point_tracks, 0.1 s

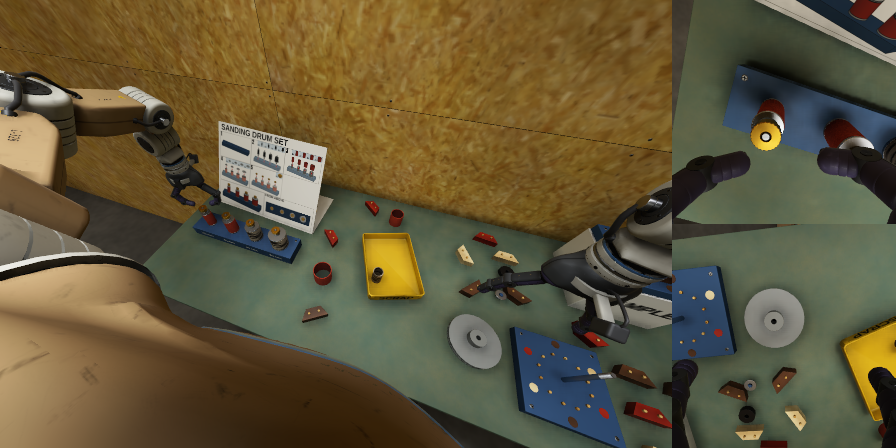R 339 144 391, 0 62 78, -88 -37 29, 126, tips 0 -74 146, 0 74 147. L -423 -59 717, 0 62 79, 100 -2 2, 45, tips 0 31 130, 0 -31 130. Base. Head 28 51. Camera 658, 0 -62 -78
0: (591.2, 275.2, 0.297)
1: (579.8, 326.4, 0.370)
2: (484.4, 286.6, 0.412)
3: (0.000, -0.074, 0.146)
4: (0.000, 0.074, 0.147)
10: (182.7, 175.0, 0.623)
11: (213.0, 204.3, 0.718)
12: (192.6, 204.7, 0.717)
13: (0.000, 0.031, 0.130)
14: (0.000, -0.031, 0.130)
base: (0.000, 0.000, 0.000)
head: (0.488, 0.898)

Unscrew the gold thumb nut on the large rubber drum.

0: (591.5, 275.3, 0.297)
1: (579.8, 326.5, 0.370)
2: (484.5, 286.6, 0.412)
10: (191.7, 176.6, 0.614)
11: (220.6, 207.3, 0.705)
12: (201.1, 205.5, 0.710)
